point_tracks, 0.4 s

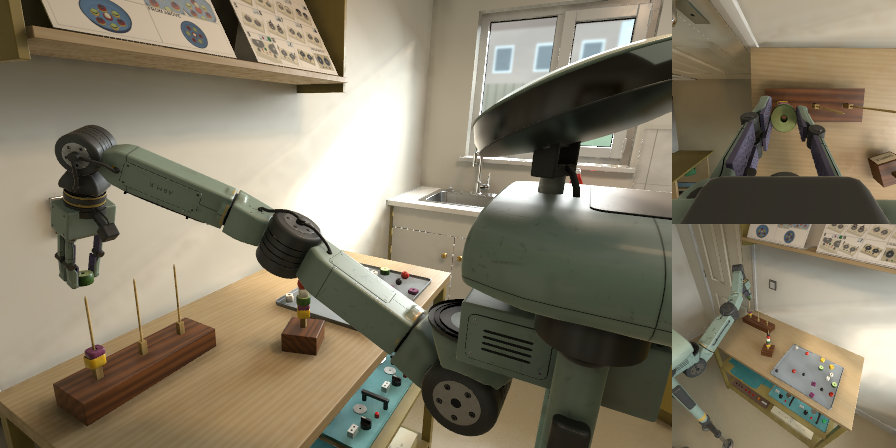R -480 89 755, -31 85 42, 52 -22 83, 31. Base. Camera 574, 1 -96 -27
0: (83.3, 215.1, 0.705)
1: (66.1, 274.4, 0.734)
2: (94.5, 265.7, 0.776)
base: (0.000, 0.000, 0.000)

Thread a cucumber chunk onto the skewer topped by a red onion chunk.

0: (85.2, 226.7, 0.710)
1: (68.9, 284.9, 0.740)
2: (95.0, 276.3, 0.780)
